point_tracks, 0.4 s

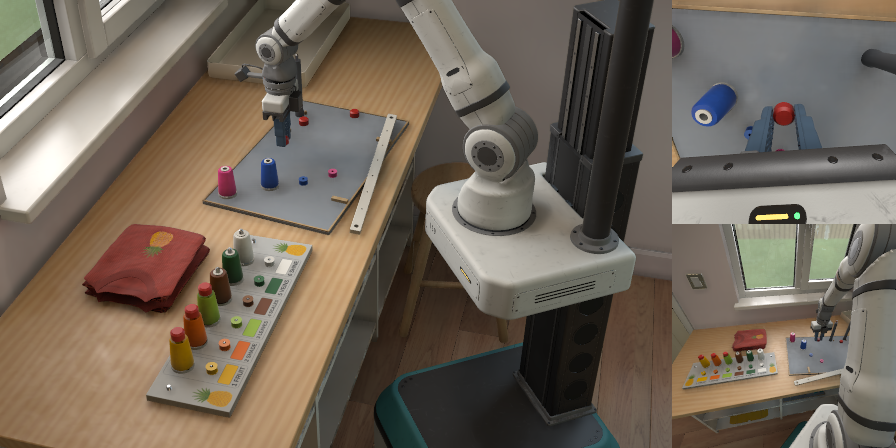R -116 -192 2095, 3 80 60, 27 -58 76, 23. Base. Camera 1176, -2 -80 -60
0: (279.1, 88.3, 2.023)
1: (279.3, 141.2, 2.079)
2: (285.4, 131.3, 2.111)
base: (0.000, 0.000, 0.000)

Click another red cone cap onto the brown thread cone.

0: (267.9, 93.0, 1.927)
1: (268.9, 147.6, 1.985)
2: (274.6, 138.5, 2.013)
